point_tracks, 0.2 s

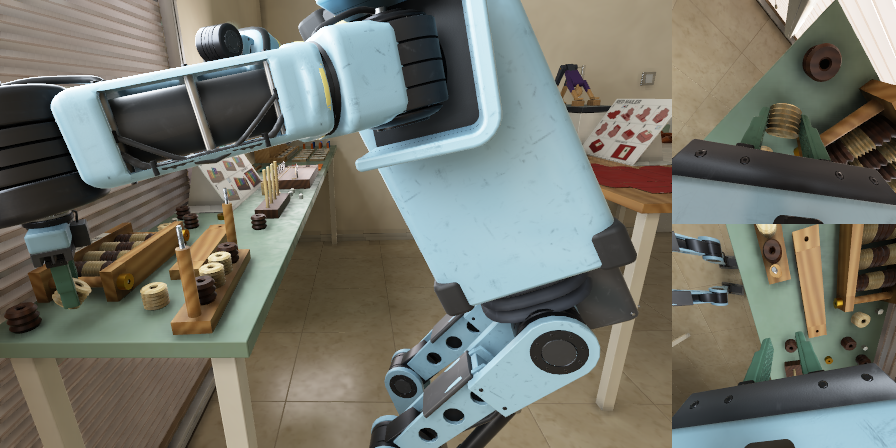R -227 -170 828, 5 94 32, -100 5 0, 32. L -424 111 600, 4 94 34, -50 -27 82, 41. Base. Camera 1109, -5 -95 -32
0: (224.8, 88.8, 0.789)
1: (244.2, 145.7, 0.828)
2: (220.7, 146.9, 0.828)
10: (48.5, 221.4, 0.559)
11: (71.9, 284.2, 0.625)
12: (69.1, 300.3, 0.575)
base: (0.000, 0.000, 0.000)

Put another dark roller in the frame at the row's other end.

0: (224.8, 88.9, 0.789)
1: (244.3, 145.8, 0.828)
2: (220.8, 147.0, 0.828)
10: (35.7, 227.4, 0.543)
11: (68.6, 286.1, 0.617)
12: (77.5, 297.7, 0.586)
